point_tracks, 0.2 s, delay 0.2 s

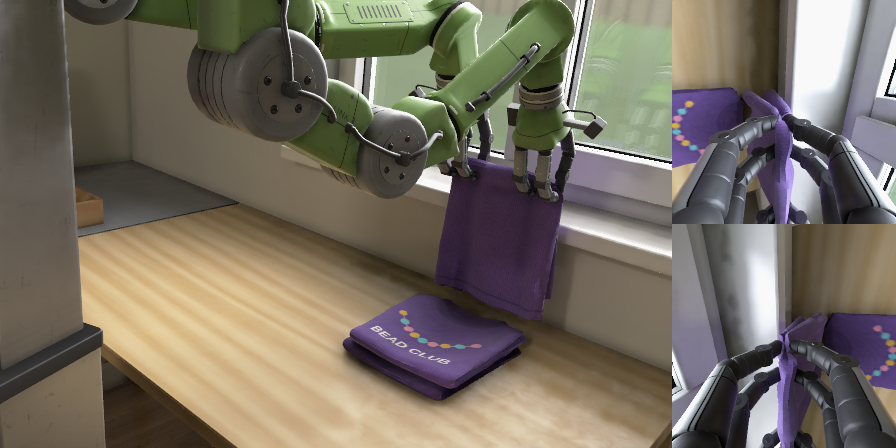R 323 -57 1001, 23 77 59, -64 58 -50, 4, tips 17 -7 146, 18 13 146, -18 11 147, -18 -8 146. L 219 -94 1089, 22 77 59, 65 -57 51, 1, tips 20 5 146, 18 -12 145, -18 -9 146, -18 9 146. Base. Camera 513, 7 -94 -32
0: (541.6, 118.0, 0.930)
1: (548.6, 181.5, 1.007)
2: (541.1, 190.1, 0.994)
3: (0.017, -0.007, 0.146)
4: (0.018, 0.013, 0.146)
5: (-0.018, 0.011, 0.147)
6: (-0.018, -0.008, 0.146)
10: (457.9, 103.7, 1.018)
11: (469.0, 163.7, 1.094)
12: (462.2, 170.3, 1.083)
13: (0.020, 0.005, 0.146)
14: (0.018, -0.012, 0.145)
15: (-0.018, -0.009, 0.146)
16: (-0.018, 0.009, 0.146)
base: (0.000, 0.000, 0.000)

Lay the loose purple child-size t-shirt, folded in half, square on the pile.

0: (540.2, 117.4, 0.930)
1: (546.7, 181.5, 1.006)
2: (540.4, 188.6, 0.996)
3: (0.018, 0.022, 0.127)
4: (0.018, -0.027, 0.119)
5: (-0.018, -0.032, 0.117)
6: (-0.018, 0.032, 0.116)
10: (456.8, 103.7, 1.018)
11: (467.9, 163.8, 1.094)
12: (461.4, 170.1, 1.084)
13: (0.018, -0.024, 0.126)
14: (0.018, 0.028, 0.118)
15: (-0.018, 0.032, 0.116)
16: (-0.018, -0.031, 0.117)
